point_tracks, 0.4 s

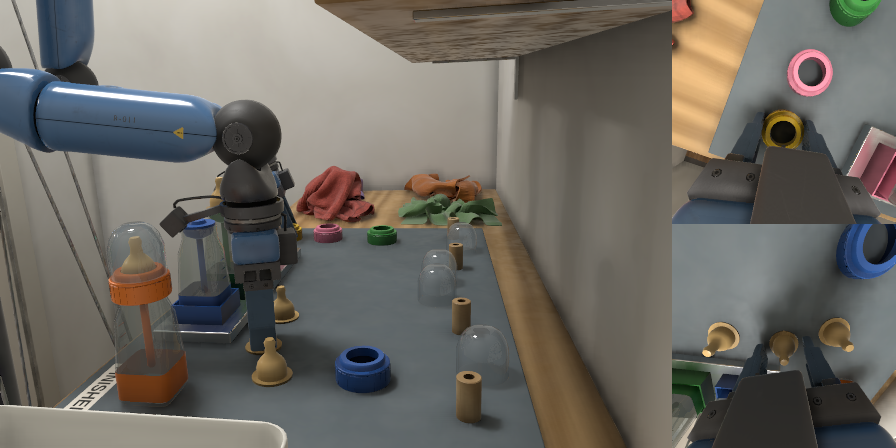R -87 121 659, 4 97 24, 17 23 -96, 52. L -93 11 1128, 38 89 24, 5 24 -97, 55. Base. Camera 306, -5 -97 -24
0: (252.8, 227.3, 0.631)
1: (259.7, 314.9, 0.694)
2: (262.3, 340.0, 0.625)
10: (263.9, 173.9, 1.099)
11: (288.0, 233.6, 1.091)
12: (289.2, 224.2, 1.164)
base: (0.000, 0.000, 0.000)

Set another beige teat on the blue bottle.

0: (253.6, 234.6, 0.633)
1: (260.9, 325.0, 0.685)
2: (262.6, 342.5, 0.638)
10: (263.8, 173.9, 1.099)
11: (288.0, 233.4, 1.093)
12: (289.2, 224.4, 1.163)
